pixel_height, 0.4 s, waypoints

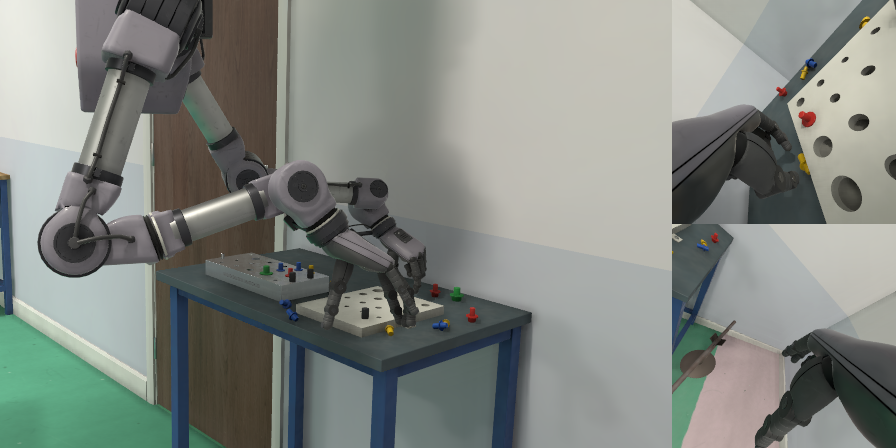R 54 342 1076, 5 98 -18, 96 1 28, 96, tips 15 -12 123, 26 105 124, 5 106 125, -16 106 122, -40 102 103. L 190 469 1752, 20 97 16, -76 5 64, 17, tips 15 -24 124, 22 -69 126, 5 -43 74, -11 -40 66, -27 -37 60. Base. Camera 500, 1 18 98, 100 -3 0

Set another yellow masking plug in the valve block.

R365318158 L407293011500500500501t500500500i500500500m500500500r500500500l500499500
